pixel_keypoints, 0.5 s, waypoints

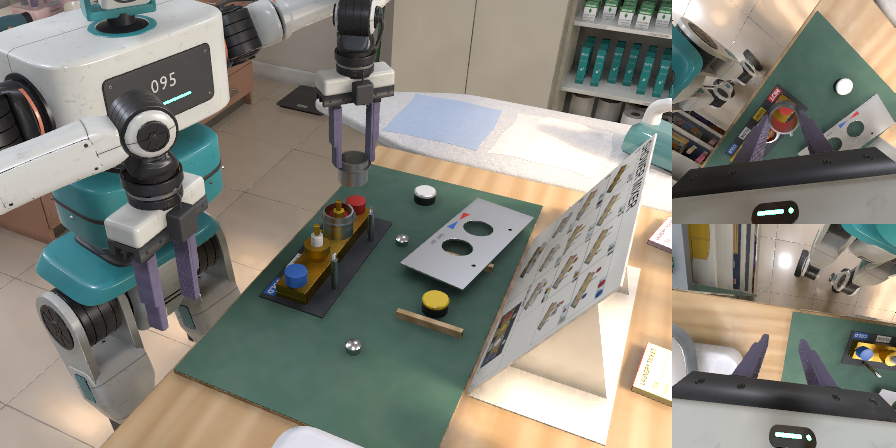R -211 104 877, -1 82 57, 44 -51 74, 56. L 32 -123 1229, 0 81 58, 93 -21 29, 54. Base. Camera 762, 0 -82 -57

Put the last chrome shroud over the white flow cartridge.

R326505500320644500356592500 L487342409506443400470436428 B500500500
